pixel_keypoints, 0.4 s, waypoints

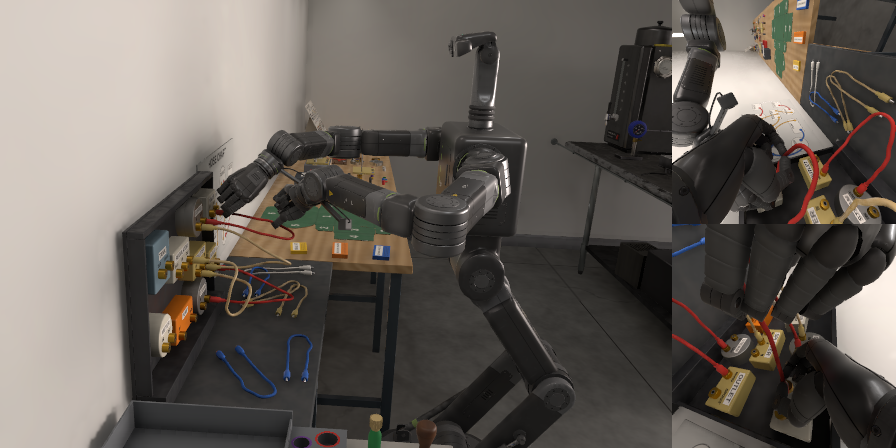R -268 -22 1459, -71 64 30, -14 29 -95, 1, tips 18 33 106, 19 55 108, 6 43 74, -10 41 66, -22 39 59. L -149 2 1440, -78 55 30, -16 28 -94, 0, tips 18 -37 106, 19 -52 108, 7 -45 63, -10 -43 56, -22 -42 51. Base. Camera 1513, 4 -95 -29

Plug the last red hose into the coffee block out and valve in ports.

R422436500389484498387486502t501514493i502487491m500500495r500500495l501500497 L475458500t502483490i503515489m500500501r500500500l501501501
